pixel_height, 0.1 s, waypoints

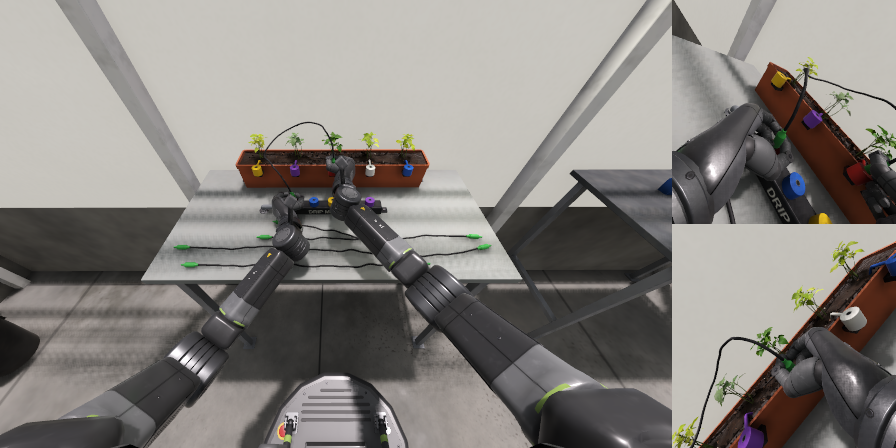R -23 410 645, -65 12 75, 76 -2 65, 0, tips 30 53 101, 20 43 106, 7 45 62, -10 44 55, -22 42 51. L -123 477 549, 41 25 88, 91 0 -42, 0, tips 20 -43 107, 19 -51 108, 7 -44 66, -10 -41 58, -22 -41 53. Base. Head 0 45. Camera 533, 0 75 66, 100 0 0

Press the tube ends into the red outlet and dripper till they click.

R330161114500500503500t495521478i507478472m500500501r499499500l501500501 L296196048501500499501t501480484i505519485m500500501r500499501l500500501 B500500500 E499499
